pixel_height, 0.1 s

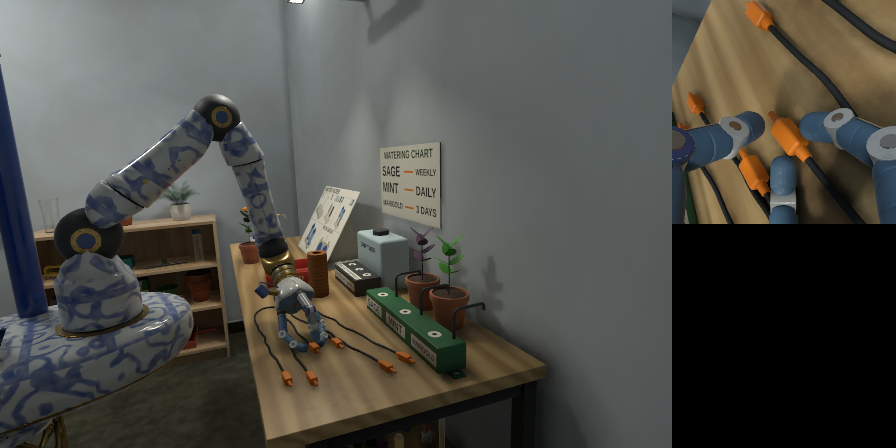R -68 364 718, 38 62 -69, -30 79 54, 27, tips 0 -23 146, 18 10 146, -18 10 146. Base. Camera 384, -1 17 99, 100 5 0

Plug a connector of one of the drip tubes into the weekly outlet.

R311341018500500500501t500503500i499502501m500501501 B500500500
